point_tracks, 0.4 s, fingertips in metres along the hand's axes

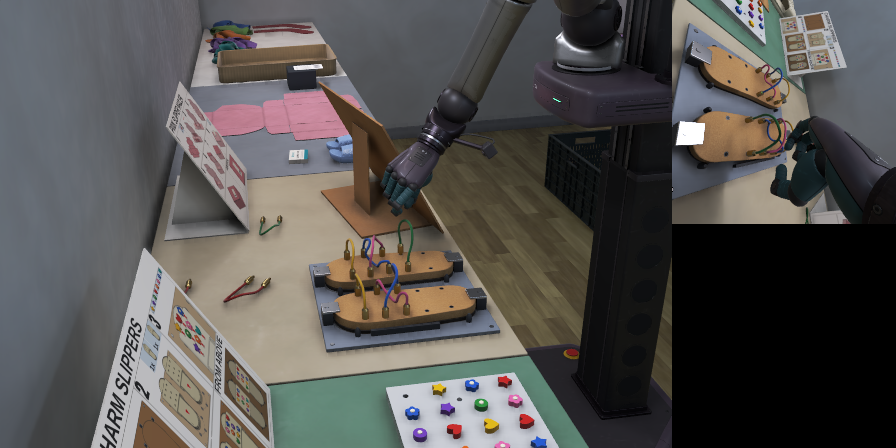R 127 -24 1405, -31 79 53, -52 33 -79, 12, tips 17 28 107, 18 67 108, 6 43 74, -10 40 66, -21 39 60. Base. Camera 689, -4 -91 -42
0: (422.1, 160.3, 1.341)
1: (402.9, 208.4, 1.418)
2: (395.6, 213.6, 1.393)
3 thumb: (0.017, 0.028, 0.107)
4 index: (0.018, 0.067, 0.108)
5 middle: (0.006, 0.043, 0.074)
6 ring: (-0.010, 0.040, 0.066)
7 little: (-0.021, 0.039, 0.060)
base: (0.000, 0.000, 0.000)

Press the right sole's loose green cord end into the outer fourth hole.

0: (411.3, 170.4, 1.322)
1: (406.4, 219.3, 1.403)
2: (394.0, 224.1, 1.385)
4 index: (0.017, 0.067, 0.108)
